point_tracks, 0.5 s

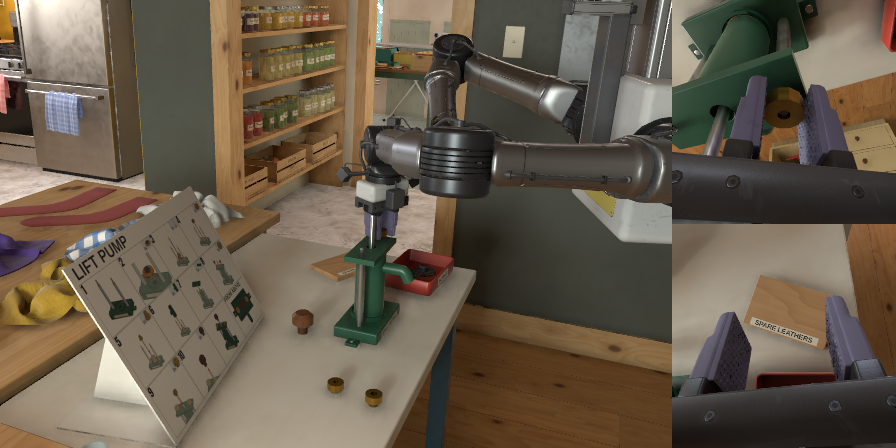R 106 -97 1488, -75 46 48, 37 -30 88, 57. L 88 12 1290, -3 94 34, 80 -18 58, 27. Base. Camera 617, 3 -94 -33
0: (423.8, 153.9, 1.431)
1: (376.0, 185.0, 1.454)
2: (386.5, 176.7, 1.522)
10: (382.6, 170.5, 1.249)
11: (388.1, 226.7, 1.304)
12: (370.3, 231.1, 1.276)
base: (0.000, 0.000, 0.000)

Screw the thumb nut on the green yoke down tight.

0: (423.9, 153.7, 1.431)
1: (376.1, 184.8, 1.454)
2: (386.5, 176.5, 1.522)
10: (382.6, 170.4, 1.249)
11: (388.5, 225.1, 1.312)
12: (369.8, 232.7, 1.268)
